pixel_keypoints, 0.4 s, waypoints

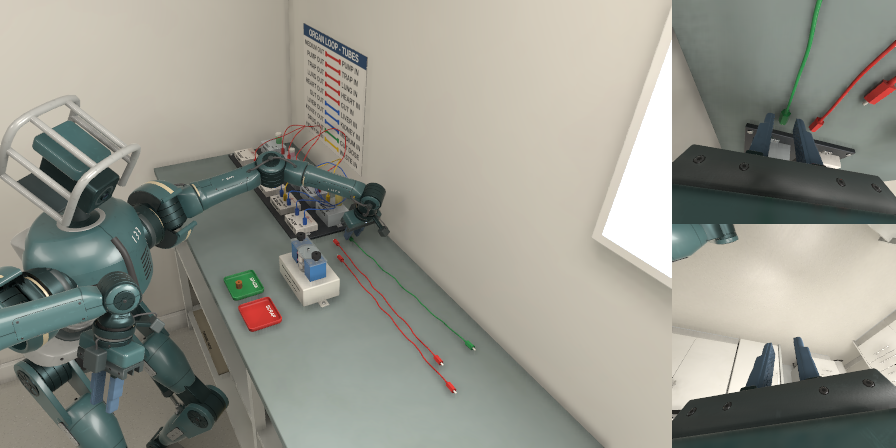R -415 317 954, -21 96 21, 89 27 -38, 28. L 51 31 1667, -26 52 81, -85 28 -45, 28. Base. Camera 973, 2 -83 -55

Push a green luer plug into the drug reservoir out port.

R278671500 L526489506509522506521516506 B500500500
